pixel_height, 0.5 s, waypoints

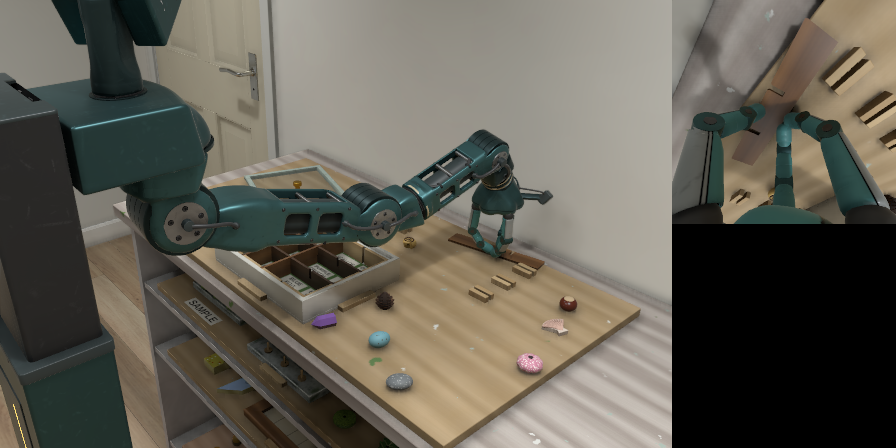R 314 659 1205, 0 100 0, -63 0 -78, 16, tips 0 -34 152, 8 4 152, -5 3 148. Base. Camera 694, 0 45 90, 100 1 0

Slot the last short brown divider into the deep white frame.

R492243045499500501485t500510497i489494493m502498498
